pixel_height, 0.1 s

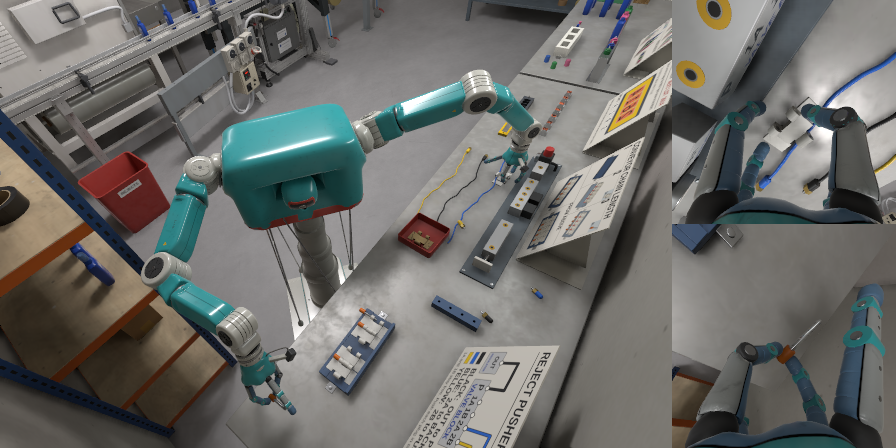R -254 899 226, 19 88 -44, -64 -23 -73, 9, tips 0 -11 123, 90 0 114, 0 11 123, -88 0 115. L 557 965 999, -2 100 0, -73 -1 -69, 54, tips 0 34 124, 36 0 129, 0 -34 124, -96 0 109. Camera 995, -8 76 64, 99 11 0

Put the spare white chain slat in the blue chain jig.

R270395096500500500491t500504498i500500500m500495498r497500497 L507176020500500500501t500500500i494500498m500500500r500500500
